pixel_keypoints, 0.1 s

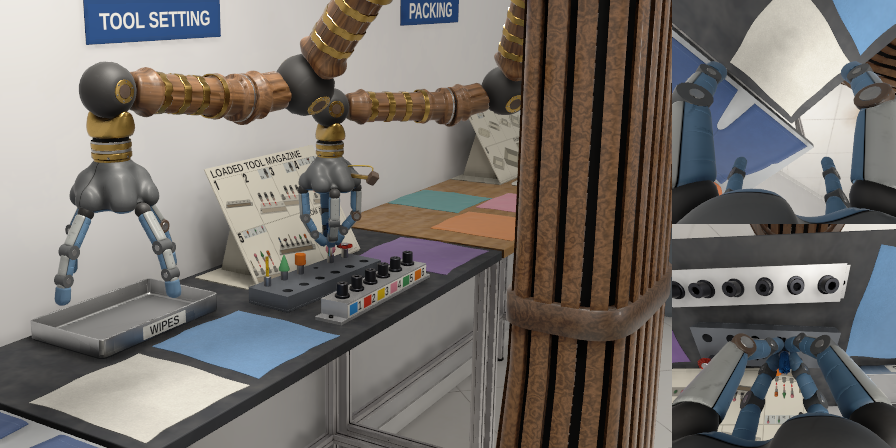R -13 30 2001, 0 97 24, -98 4 -17, 9, tips 0 -14 178, 14 0 179, 0 14 179, -14 1 179. L -332 78 1419, 1 97 24, 55 -20 81, 195, tips 0 110 179, 110 0 179, 0 -110 179, -110 0 179. Base. Camera 648, 0 -97 -24

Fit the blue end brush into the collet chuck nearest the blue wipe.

R491441489497523488487524489t500525483i463500472m500463472r536498472 L279461500333550500229602500 B500500500
